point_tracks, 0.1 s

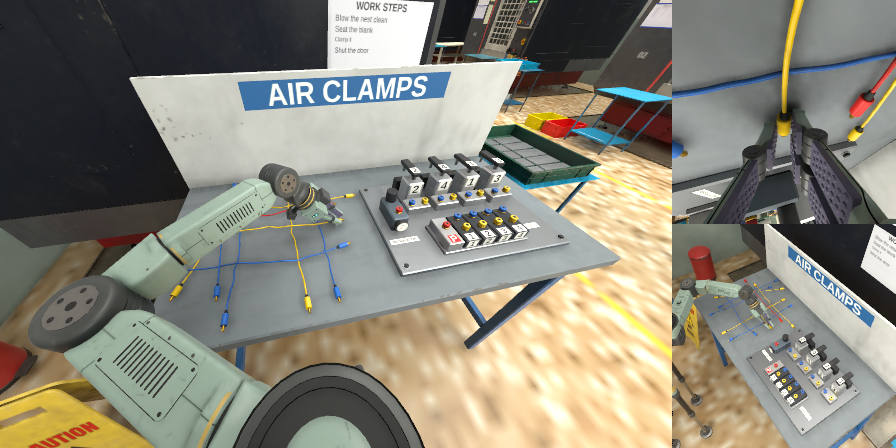R -2 -19 699, 51 32 80, -24 -84 49, 13. Base. Head -4 44. Camera 495, 0 -72 -69
0: (311.5, 201.7, 0.604)
1: (335.7, 221.4, 0.691)
2: (333.2, 212.7, 0.707)
base: (0.000, 0.000, 0.000)
head: (-0.069, 0.766)

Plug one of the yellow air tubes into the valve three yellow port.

0: (311.8, 200.2, 0.600)
1: (335.5, 218.5, 0.691)
2: (334.0, 213.2, 0.701)
